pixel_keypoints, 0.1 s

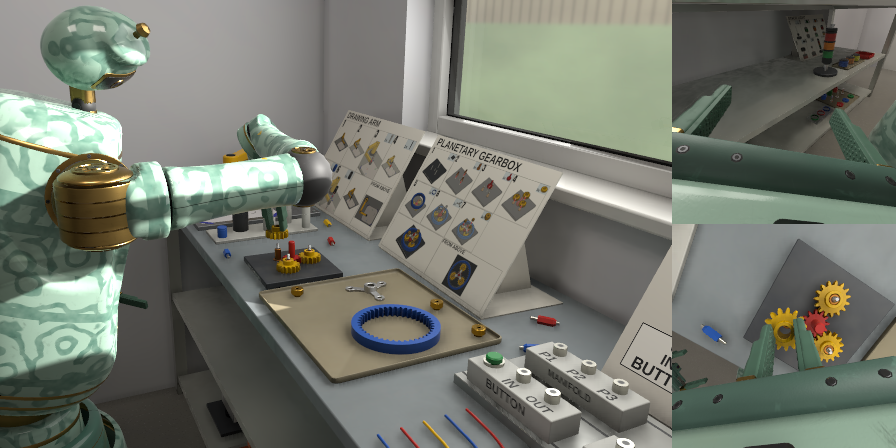R -129 0 1374, 11 82 56, 92 13 -36, 22. L -487 224 1480, 95 17 -28, -33 51 -80, 110. Base. Camera 1276, 1 -95 -30

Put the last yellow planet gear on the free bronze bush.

R431430502436500499445502505 L250625500 B500500500
